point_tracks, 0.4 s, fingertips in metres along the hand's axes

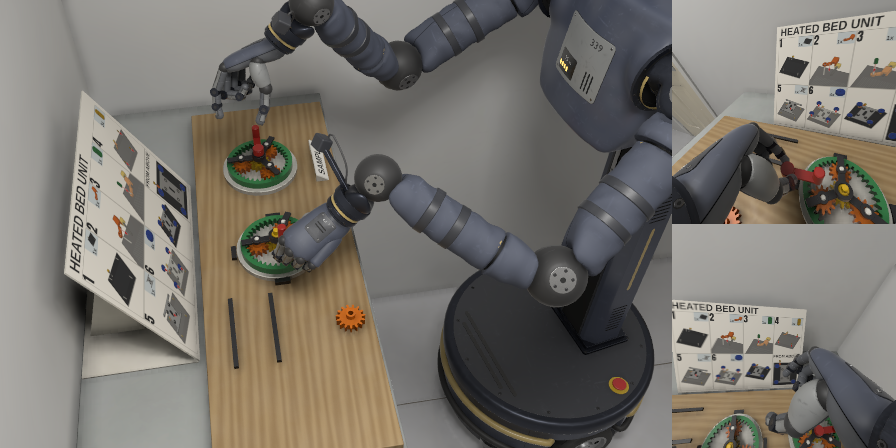R -164 -187 1317, -10 93 34, -97 -17 17, 38, tips 15 10 124, 15 82 126, 6 44 74, -10 40 66, -21 39 59. L -82 47 1302, -33 37 87, 68 -54 49, 9, tips 16 -29 124, 15 -61 125, 7 -45 63, -10 -42 56, -22 -41 52. Camera 1096, -1 -68 -73
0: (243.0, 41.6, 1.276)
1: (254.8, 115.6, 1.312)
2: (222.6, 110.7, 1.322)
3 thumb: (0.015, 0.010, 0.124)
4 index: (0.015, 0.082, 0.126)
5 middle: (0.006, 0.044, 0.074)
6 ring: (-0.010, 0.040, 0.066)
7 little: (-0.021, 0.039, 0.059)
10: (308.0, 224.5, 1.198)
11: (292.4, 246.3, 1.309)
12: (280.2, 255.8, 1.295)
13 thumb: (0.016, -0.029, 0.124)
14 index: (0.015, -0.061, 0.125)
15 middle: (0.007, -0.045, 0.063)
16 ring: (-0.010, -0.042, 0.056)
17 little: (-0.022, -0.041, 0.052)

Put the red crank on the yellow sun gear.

0: (243.0, 41.6, 1.276)
1: (254.7, 115.6, 1.312)
2: (222.7, 110.8, 1.322)
3 thumb: (0.015, 0.011, 0.124)
10: (295.1, 191.6, 1.258)
11: (279.3, 216.8, 1.366)
12: (271.2, 223.0, 1.356)
13 thumb: (0.017, -0.042, 0.121)
14 index: (0.017, -0.049, 0.121)
16 ring: (-0.011, -0.042, 0.056)
17 little: (-0.021, -0.040, 0.052)
